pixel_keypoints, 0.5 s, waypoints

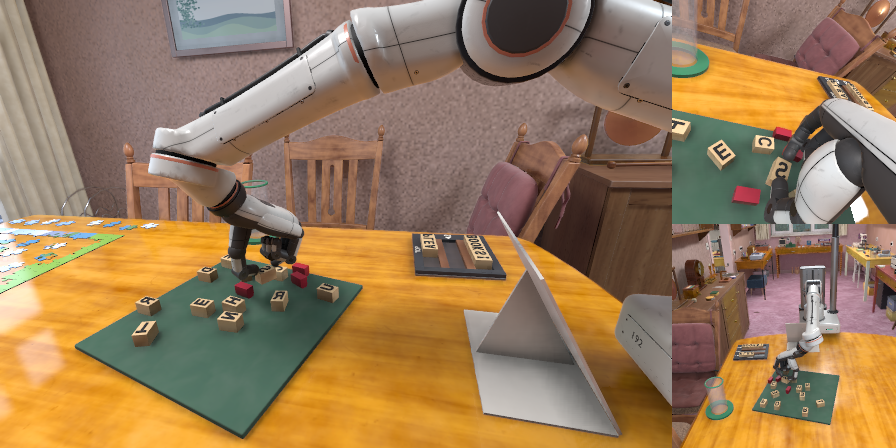R -142 97 667, -7 89 45, 74 -25 63, 16, tips 25 40 155, 25 91 157, 9 63 89, -14 59 80, -31 59 73. Base. Camera 376, -4 -94 -35

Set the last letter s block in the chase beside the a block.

R453443649448520635453515624t502517493i503485494m500500500r499502499l501500500 B501500500
